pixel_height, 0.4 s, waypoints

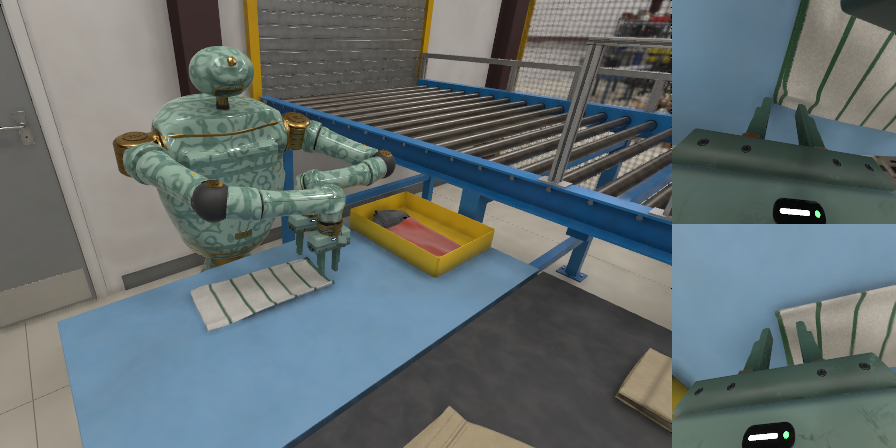R -6 606 892, -1 100 -2, -82 -2 -57, 34. L -76 608 1000, -8 100 -5, -81 -9 -59, 34. Base. Camera 655, 1 46 89, 100 -3 0

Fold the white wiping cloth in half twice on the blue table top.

R327269044498502504500 L305249042502505496500 B500500500
